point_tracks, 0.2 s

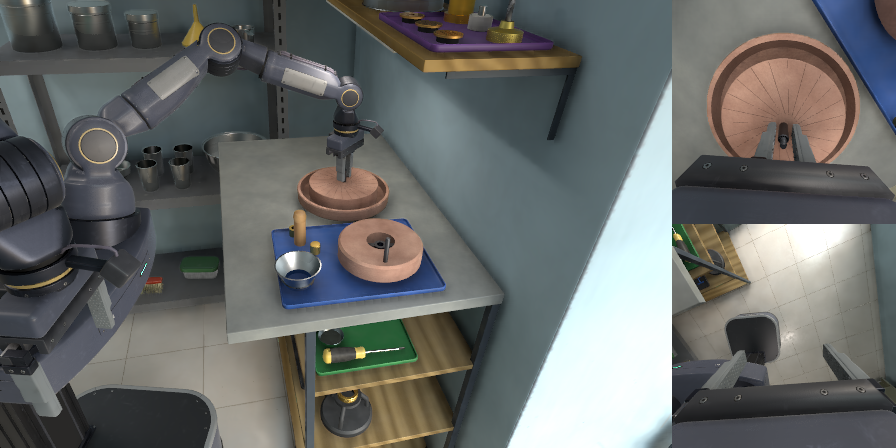R -291 151 514, -4 83 56, -5 56 -83, 110. L 22 -135 1240, -3 83 56, -57 44 -69, 22. Camera 653, 3 -83 -56
0: (43.0, 275.6, 0.447)
1: (104.4, 315.3, 0.568)
2: (43.5, 408.5, 0.460)
10: (345.1, 131.9, 1.173)
11: (338.7, 176.3, 1.225)
12: (347.3, 170.6, 1.254)

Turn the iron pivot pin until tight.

0: (42.6, 275.5, 0.447)
1: (104.2, 315.1, 0.568)
2: (43.3, 408.4, 0.460)
10: (344.8, 131.5, 1.173)
11: (342.2, 176.7, 1.222)
12: (343.5, 169.6, 1.257)
